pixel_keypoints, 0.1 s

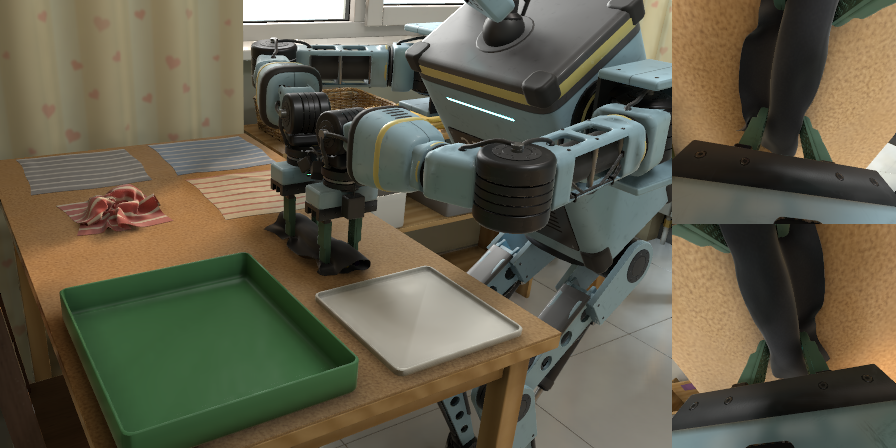R -59 4 1214, -4 92 38, -85 17 -49, 42. L 5 47 1123, -5 92 39, 85 -17 49, 43. Base. Camera 506, 5 -92 -40

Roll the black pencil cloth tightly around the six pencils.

R469407501480497500454505502 L506440501518535500488544502
